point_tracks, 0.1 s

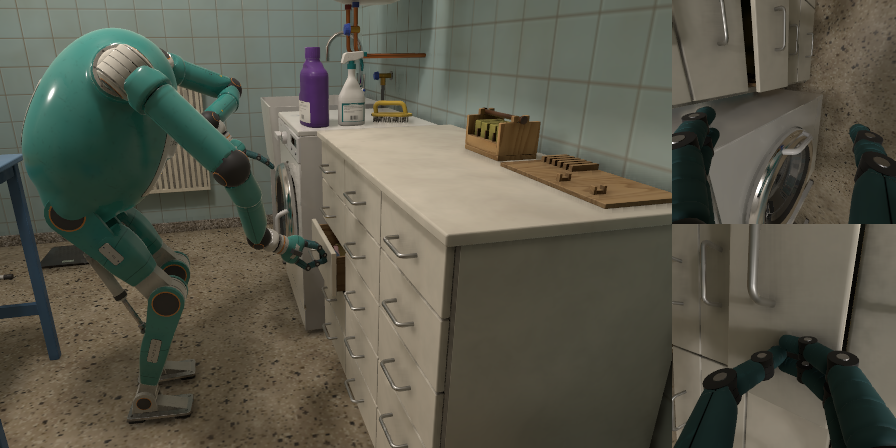R -46 113 1582, 77 32 55, 42 -90 -7, 0, tips 0 -6 144, 12 3 146, -12 1 144. L -285 -161 1705, 56 74 37, -81 59 6, 126, tips 0 75 146, 12 -74 147, -12 -74 147. Base. Camera 1133, -1 -94 -34
0: (289.8, 247.4, 1.516)
1: (319.4, 261.0, 1.583)
2: (322.1, 255.4, 1.581)
3: (0.000, -0.006, 0.144)
4: (0.012, 0.003, 0.146)
5: (-0.012, 0.001, 0.144)
10: (230.1, 148.8, 1.661)
11: (235.6, 188.9, 1.710)
12: (269.4, 163.8, 1.701)
13: (0.000, 0.075, 0.146)
14: (0.012, -0.074, 0.147)
15: (-0.012, -0.074, 0.147)
base: (0.000, 0.000, 0.000)

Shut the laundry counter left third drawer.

0: (293.5, 246.9, 1.518)
1: (323.3, 260.6, 1.583)
2: (325.9, 255.0, 1.581)
3: (0.000, -0.004, 0.144)
4: (0.012, 0.003, 0.145)
5: (-0.012, 0.005, 0.146)
14: (0.012, -0.074, 0.146)
